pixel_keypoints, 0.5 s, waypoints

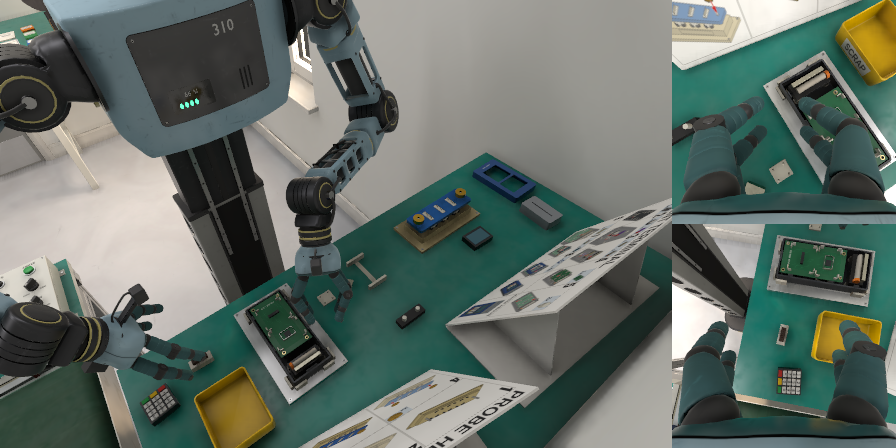R -280 196 675, 42 26 87, 73 47 -50, 112, tips 19 -66 131, 19 66 131, -19 66 131, -19 -66 131. L -24 165 750, 9 98 19, -100 10 0, 35, tips 19 23 131, 19 -28 132, -19 -28 131, -19 27 131. Base. Camera 741, -6 -68 -73

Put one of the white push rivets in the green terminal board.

R269670500315637500355709500t500500500i500500500m500500500r500500500 L524534495506621505524627494t500490499i500515498m500515497r500485497 B500500500
